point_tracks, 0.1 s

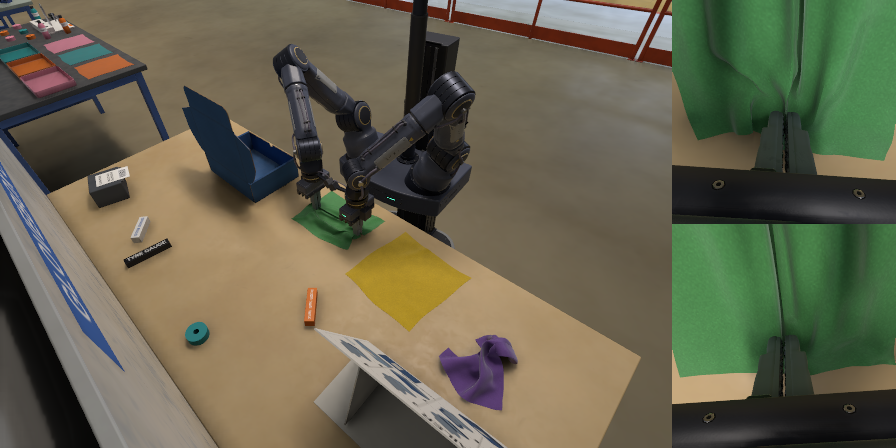R -67 -65 1302, 6 71 70, -69 54 -49, 2. L 69 20 1203, 6 71 70, 68 -55 49, 2. Base. Camera 1675, -6 -71 -70
0: (311.9, 176.2, 1.218)
1: (317.8, 202.4, 1.307)
2: (313.3, 205.7, 1.296)
10: (355.8, 201.1, 1.118)
11: (359.0, 227.5, 1.208)
12: (354.4, 231.3, 1.197)
base: (0.000, 0.000, 0.000)

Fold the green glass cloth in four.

0: (311.7, 175.3, 1.216)
1: (317.4, 201.8, 1.305)
2: (313.3, 204.8, 1.295)
10: (355.8, 200.4, 1.116)
11: (358.9, 227.0, 1.205)
12: (354.8, 230.5, 1.195)
